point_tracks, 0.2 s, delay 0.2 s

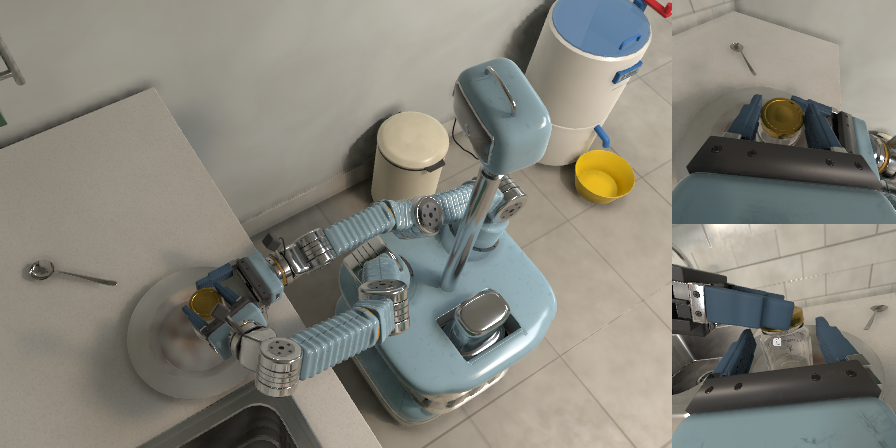R -226 149 1195, -81 42 -40, -57 -71 41, 85. L -236 141 1160, -65 -38 65, 72 -59 37, 60. Camera 2098, 2 -52 -85
0: (268.9, 273.5, 1.243)
1: (228.1, 324.5, 1.174)
2: (200.3, 281.9, 1.217)
10: (241.4, 333.8, 1.081)
11: (221.8, 287.2, 1.175)
12: (186.7, 315.1, 1.145)

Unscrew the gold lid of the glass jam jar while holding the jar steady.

0: (268.9, 273.5, 1.243)
1: (227.4, 323.6, 1.175)
2: (200.9, 282.8, 1.216)
10: (241.3, 333.8, 1.082)
11: (218.8, 289.6, 1.173)
12: (189.8, 312.6, 1.148)
